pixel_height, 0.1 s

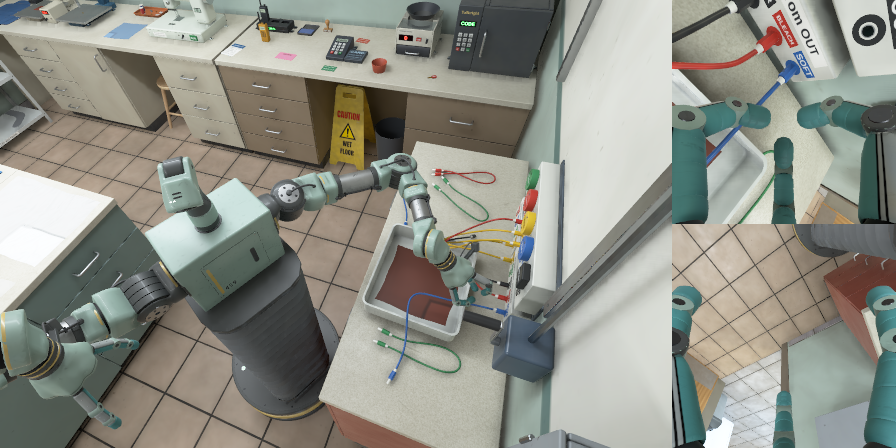R -506 691 169, 0 100 0, 99 0 11, 142, tips 0 -82 147, 71 41 147, -71 41 147. L 333 964 457, 64 70 -31, 64 -71 -28, 26, tips 0 21 133, 18 -11 133, -18 -11 132. Base. Camera 1132, -6 79 61, 100 8 0

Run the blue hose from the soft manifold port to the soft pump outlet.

R102383441 L471300156479478518499t500500500i500500500m499501500 B500500500
